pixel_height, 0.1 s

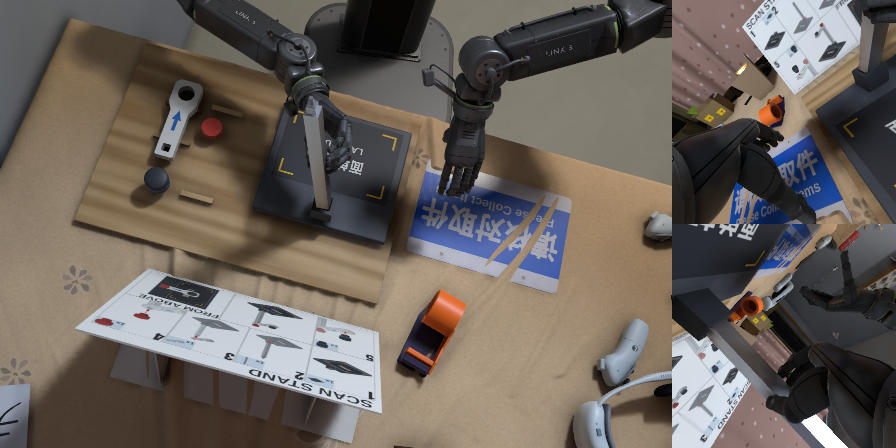R 66 984 414, -27 -13 -95, 96 -4 -27, 16, tips 15 24 104, 20 53 105, 4 51 104, -10 50 101, -23 49 91. L 287 1046 447, 0 100 0, 8 0 100, 81, tips 13 10 103, 18 -89 104, 3 -90 105, -11 -90 102, -24 -88 86. Base. Camera 1164, 9 95 30, 100 -9 0

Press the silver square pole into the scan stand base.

R323166181505499504485t500534483i497478490m501493497r500498500l500499500 B500500500
